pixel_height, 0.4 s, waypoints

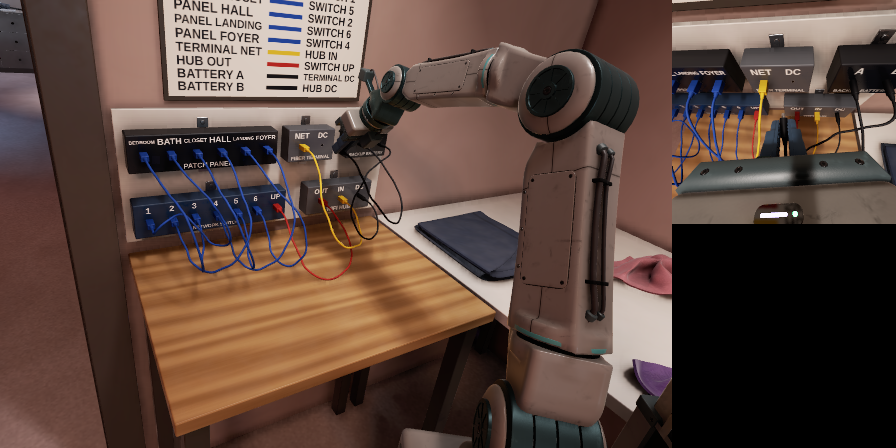R 43 277 937, -43 71 55, 80 2 60, 11. Base. Camera 555, 5 45 89, 99 -11 0

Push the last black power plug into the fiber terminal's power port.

R331148255501514500489 B500500500
